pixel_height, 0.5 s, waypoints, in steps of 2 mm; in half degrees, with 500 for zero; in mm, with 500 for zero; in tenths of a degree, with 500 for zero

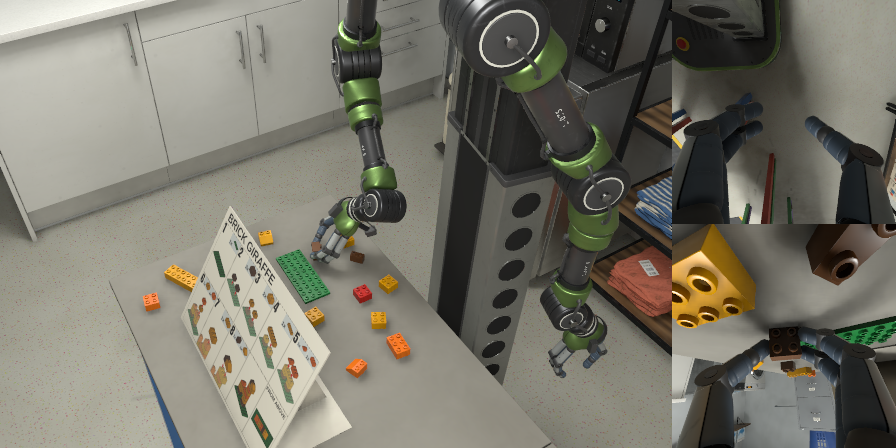R -62 1162 1172, -62 77 -11, 16 -1 -99, 27, tips 0 -21 145, 12 23 146, -12 22 147. L 516 1301 928, 2 100 0, 98 -2 20, 46, tips 0 32 145, 12 -31 147, -12 -31 147. Base. Camera 1985, -1 68 73, 100 2 0

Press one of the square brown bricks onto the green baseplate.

R315236425506487474485t500506499i500495499m500494498 L573365342500500500499t500500500i500500500m500500500 B500500500
